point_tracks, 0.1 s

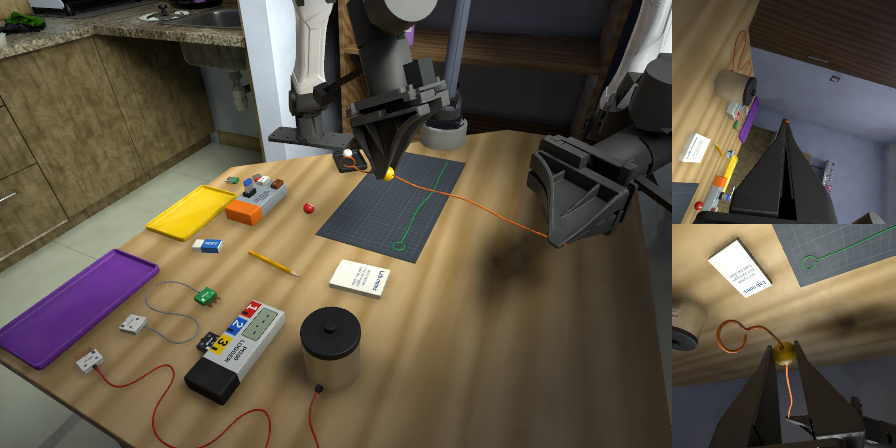R 62 -73 526, 28 92 26, 66 -38 65, 19. L 214 14 380, -87 44 -22, -18 -71 -68, 0. Camera 411, -4 -80 -60
0: (357.9, 73.8, 0.495)
1: (373.6, 171.6, 0.513)
2: (390.9, 162.8, 0.539)
10: (648.6, 185.2, 0.407)
11: (562.4, 230.5, 0.373)
12: (558.2, 245.0, 0.387)

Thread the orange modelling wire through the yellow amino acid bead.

0: (357.9, 73.8, 0.495)
1: (373.9, 171.4, 0.514)
2: (390.7, 162.9, 0.538)
10: (648.6, 185.2, 0.407)
11: (562.2, 230.3, 0.373)
12: (558.0, 244.7, 0.387)
